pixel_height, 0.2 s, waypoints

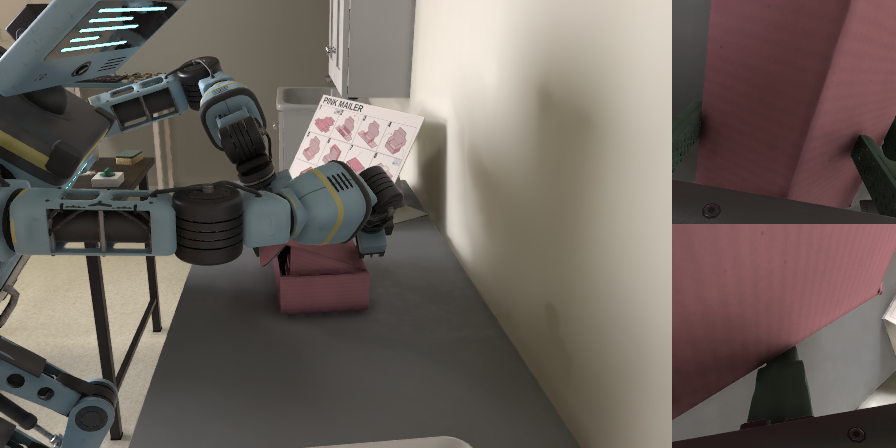R 60 467 1106, -7 76 64, -16 -64 75, 0. L -88 438 1087, 37 93 7, 92 -37 15, 110. Base. Camera 538, 1 35 94, 100 -2 0

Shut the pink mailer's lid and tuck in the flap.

R359248070500499501500 L294230112501500498497 B500500500
